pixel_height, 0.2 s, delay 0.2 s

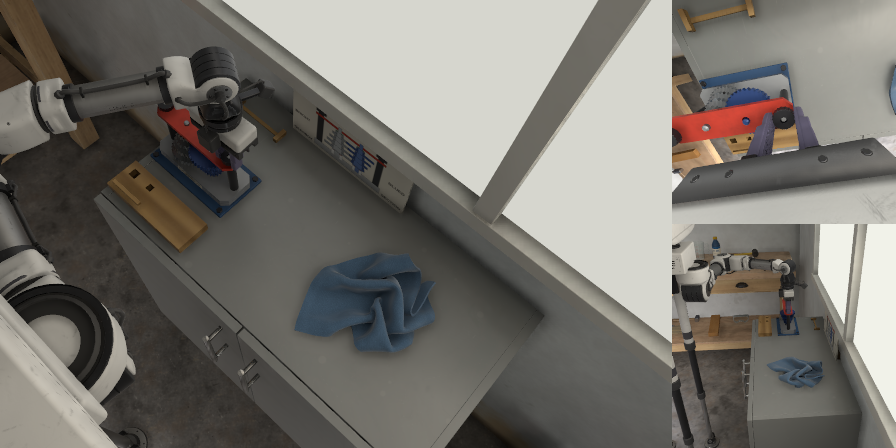R -124 939 585, 0 100 1, 77 0 -63, 28. Base. Camera 1081, 7 90 44, 100 -7 0

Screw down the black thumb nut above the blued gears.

R228156143500510500492
